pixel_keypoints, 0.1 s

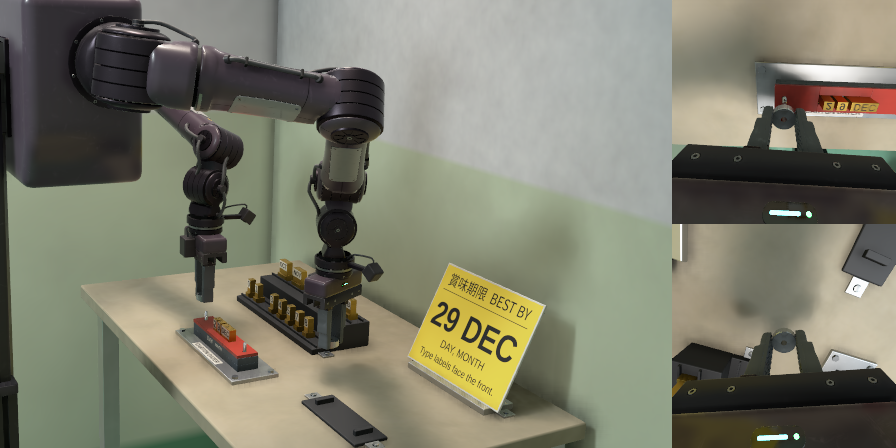R -9 202 1658, -4 97 25, -59 18 -79, 27. L -250 131 1784, -5 97 24, 46 23 -86, 25. Base. Camera 1513, 5 -97 -24

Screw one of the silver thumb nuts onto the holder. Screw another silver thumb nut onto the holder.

R477565497477661491471666503 L371512501372606507368601495 B500500500
